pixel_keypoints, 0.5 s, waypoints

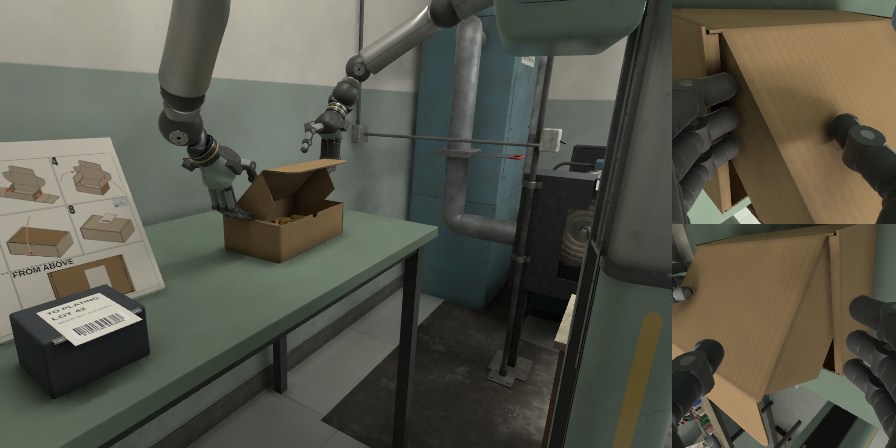R -59 -177 1138, -37 86 -35, 43 49 76, 79, tips 0 -49 145, 23 48 147, 0 48 146, -23 48 147. L -197 -58 939, 36 52 77, 38 -84 39, 60, tips 0 40 145, 23 -37 146, 0 -38 146, -23 -37 147. Base. Camera 336, 2 -96 -28

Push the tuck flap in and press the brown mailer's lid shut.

R500301441472358491509375454t500499500i500500500r500501500 L381414502419444501404483504t500494500i500495501m500497501r500497501 B500500500
